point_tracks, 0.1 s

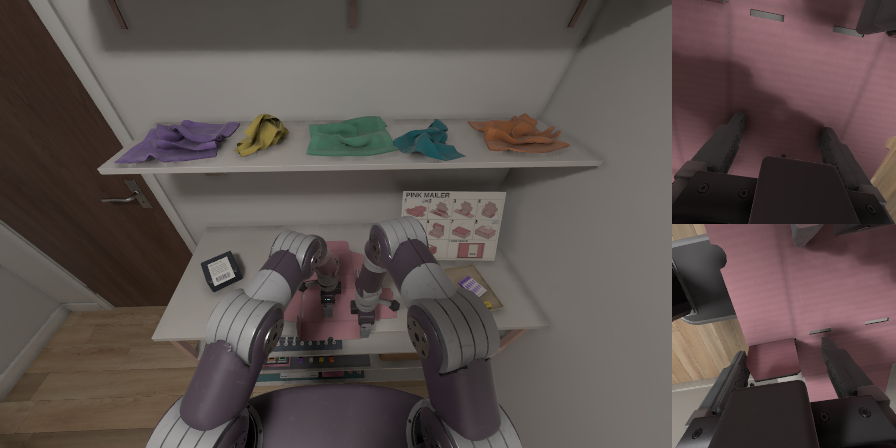R 93 333 840, 0 72 69, -3 -69 72, 86. L -28 292 917, 0 72 70, 1 70 -72, 90. Base. Camera 862, 0 -72 -69
0: (364.8, 302.3, 0.758)
1: (363.5, 335.4, 0.802)
2: (360.3, 305.2, 0.879)
10: (326.8, 283.2, 0.833)
11: (327.5, 314.8, 0.877)
12: (327.7, 287.7, 0.956)
base: (0.000, 0.000, 0.000)

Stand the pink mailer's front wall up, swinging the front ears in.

0: (364.7, 301.8, 0.759)
1: (363.4, 334.7, 0.804)
2: (360.2, 304.7, 0.881)
10: (326.8, 285.6, 0.841)
11: (327.5, 316.8, 0.885)
12: (327.7, 289.7, 0.965)
